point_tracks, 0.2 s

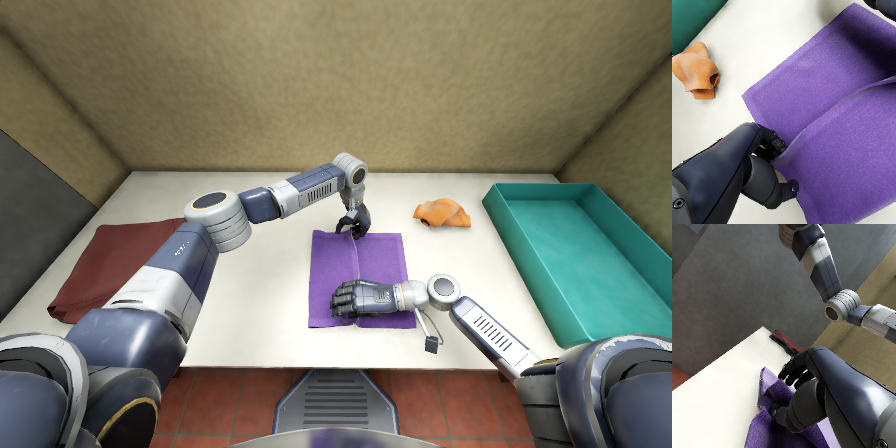R 20 223 569, -60 49 63, -80 -37 -47, 35, tips 15 22 124, 21 72 125, 4 72 126, -13 72 122, -27 74 109. L 31 30 719, -48 54 69, -88 -30 -38, 35, tips 15 -22 124, 21 -72 125, 4 -72 125, -13 -72 121, -28 -74 110. Base. Head 0 52. Camera 619, 0 -62 -79
0: (377.6, 298.5, 0.494)
1: (351.4, 314.3, 0.582)
2: (334.2, 310.1, 0.556)
3: (0.015, 0.022, 0.124)
4: (0.021, 0.072, 0.125)
5: (0.004, 0.072, 0.126)
6: (-0.013, 0.072, 0.122)
7: (-0.027, 0.074, 0.109)
10: (366.8, 210.3, 0.636)
11: (337.3, 229.8, 0.709)
12: (352.3, 234.8, 0.729)
13: (0.015, -0.022, 0.124)
14: (0.021, -0.072, 0.125)
15: (0.004, -0.072, 0.125)
16: (-0.013, -0.072, 0.121)
17: (-0.028, -0.074, 0.110)
base: (0.000, 0.000, 0.000)
head: (0.001, 0.902)

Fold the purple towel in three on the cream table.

0: (377.9, 298.5, 0.493)
1: (351.7, 314.2, 0.581)
2: (334.5, 310.1, 0.555)
5: (0.004, 0.071, 0.126)
10: (367.0, 210.5, 0.637)
11: (337.6, 230.0, 0.709)
12: (352.5, 234.9, 0.730)
15: (0.004, -0.071, 0.125)
16: (-0.012, -0.072, 0.121)
17: (-0.028, -0.073, 0.109)
